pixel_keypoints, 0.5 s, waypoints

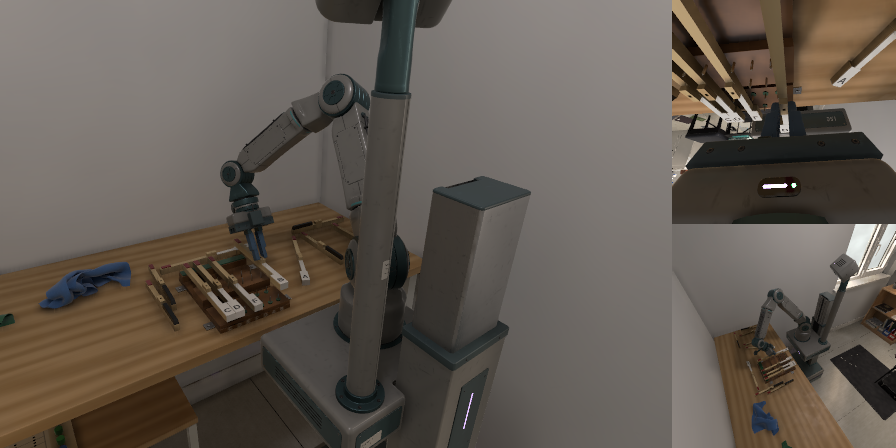R -202 82 1117, 27 96 -1, 78 -21 58, 11. Base. Camera 649, 5 -91 -41

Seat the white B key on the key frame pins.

R411486505420552508427548502
